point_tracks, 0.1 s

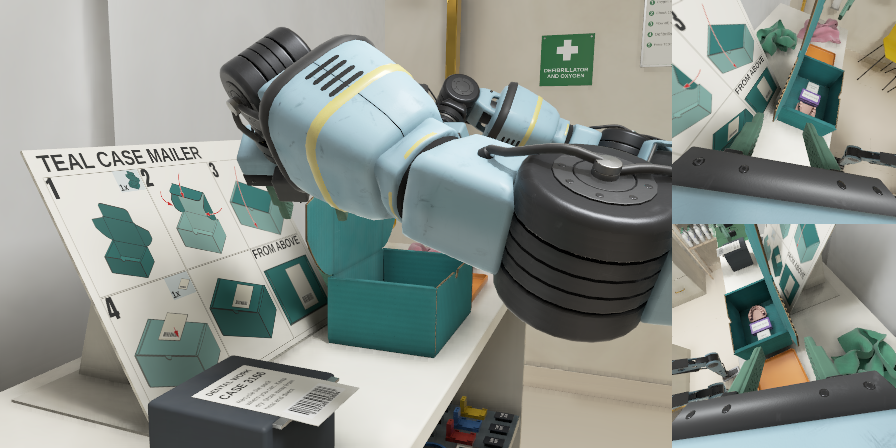R 132 -75 1108, -44 75 -50, -82 -9 57, 56. L -26 -19 759, 15 53 84, 98 4 -20, 56. Base. Camera 295, 0 -99 -16
0: (438.4, 130.7, 1.168)
1: (433.4, 180.0, 1.086)
2: (393.6, 177.5, 1.129)
10: (291.3, 141.4, 0.659)
11: (344.6, 208.0, 0.751)
12: (281.2, 205.9, 0.766)
base: (0.000, 0.000, 0.000)

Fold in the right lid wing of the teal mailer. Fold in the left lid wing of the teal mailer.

0: (435.4, 136.9, 1.163)
1: (430.1, 187.0, 1.082)
2: (390.3, 184.2, 1.125)
10: (295.1, 151.9, 0.670)
11: (347.0, 216.2, 0.763)
12: (284.5, 214.0, 0.778)
